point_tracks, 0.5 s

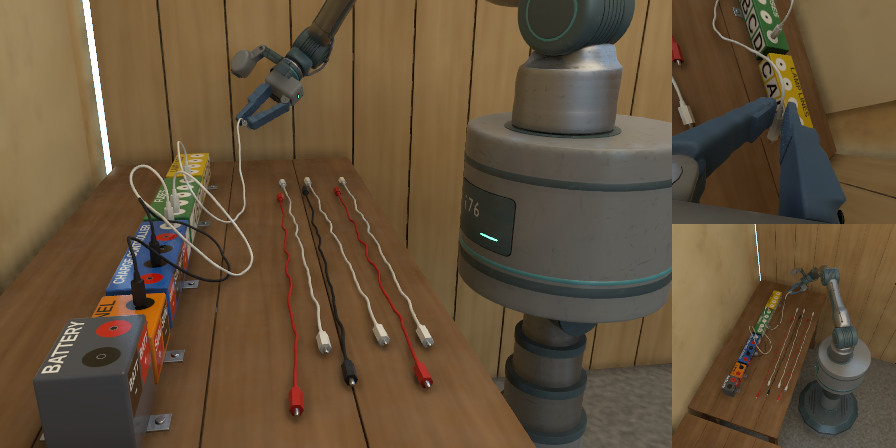R -211 -238 1356, -62 74 -26, -78 -57 26, 11. Base. Camera 1160, 0 -94 -34
0: (276.6, 83.2, 1.388)
1: (247.5, 122.3, 1.352)
2: (237.4, 115.1, 1.360)
base: (0.000, 0.000, 0.000)

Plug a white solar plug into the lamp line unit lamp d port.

0: (250.8, 93.9, 1.369)
1: (201.2, 104.3, 1.316)
2: (198.5, 100.9, 1.330)
